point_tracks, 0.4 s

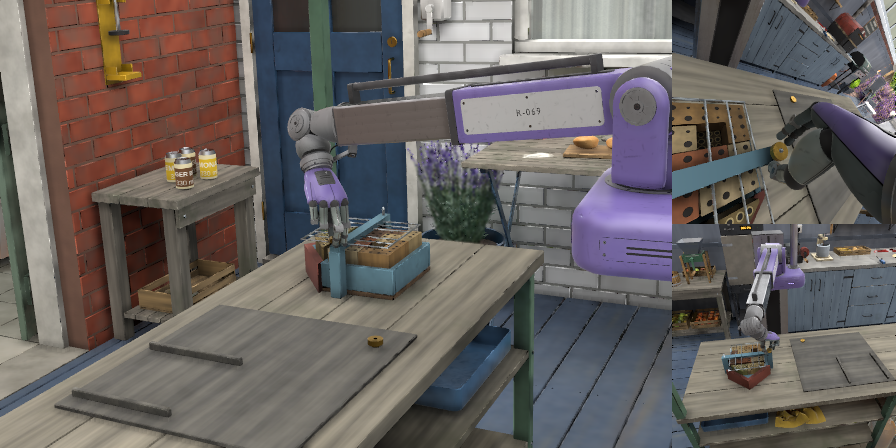R 0 25 1893, 4 96 28, 29 25 -92, 33, tips 15 23 122, 24 71 123, 7 71 123, -8 31 78, -18 32 70. Base. Camera 674, -5 -96 -28
0: (332.6, 175.9, 1.860)
1: (331.1, 232.2, 1.917)
2: (339.1, 239.3, 1.868)
3: (0.015, 0.023, 0.122)
4: (0.024, 0.071, 0.123)
5: (0.007, 0.071, 0.123)
6: (-0.008, 0.031, 0.078)
7: (-0.018, 0.032, 0.070)
base: (0.000, 0.000, 0.000)

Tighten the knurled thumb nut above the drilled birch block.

0: (332.2, 175.8, 1.860)
1: (331.5, 232.5, 1.915)
2: (338.6, 238.7, 1.871)
3: (0.015, 0.028, 0.122)
4: (0.024, 0.069, 0.123)
5: (0.007, 0.067, 0.123)
6: (-0.008, 0.031, 0.077)
7: (-0.018, 0.033, 0.070)
